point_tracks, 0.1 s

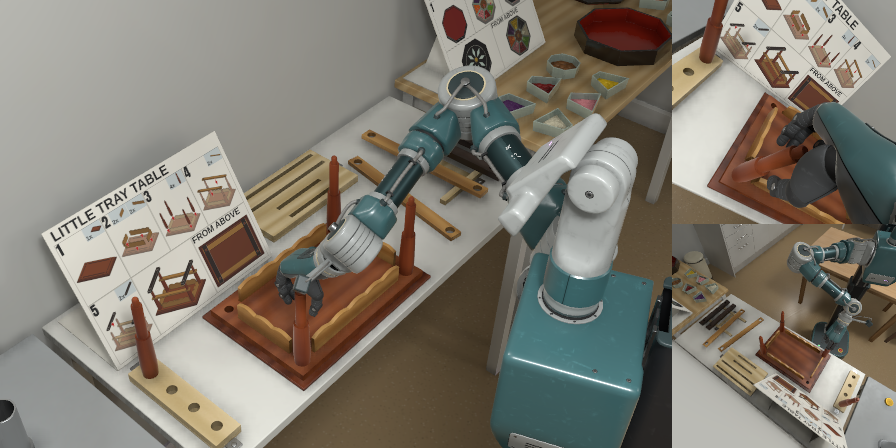R -62 140 1536, 0 75 66, -76 -43 49, 36, tips 12 21 124, 21 73 125, 4 72 125, -10 40 66, -22 39 60. Base. Camera 1308, 1 -75 -66
0: (298.2, 252.9, 1.457)
1: (311.9, 310.0, 1.522)
2: (288.3, 294.9, 1.550)
3: (0.012, 0.021, 0.124)
4: (0.021, 0.073, 0.125)
5: (0.004, 0.072, 0.125)
6: (-0.010, 0.040, 0.066)
7: (-0.022, 0.039, 0.060)
base: (0.000, 0.000, 0.000)

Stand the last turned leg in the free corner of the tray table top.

0: (298.3, 249.1, 1.452)
1: (313.7, 307.7, 1.515)
2: (286.7, 290.4, 1.547)
3: (0.015, 0.015, 0.124)
4: (0.024, 0.079, 0.125)
5: (0.006, 0.079, 0.125)
7: (-0.021, 0.039, 0.060)
